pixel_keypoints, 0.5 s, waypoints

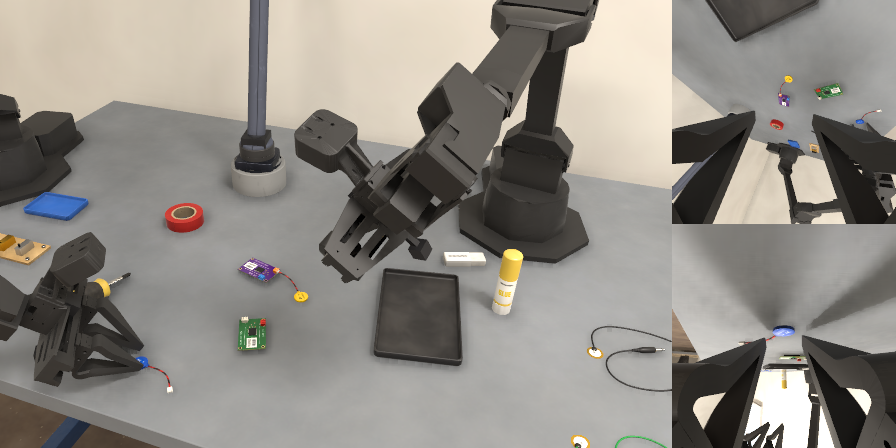R -244 156 696, 72 46 52, -26 -52 81, 33. L 13 20 640, -35 32 88, -57 67 -47, 52. Camera 1392, 1 -83 -56

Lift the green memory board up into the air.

R196611487293692492296656480 L542491508477571510521508509
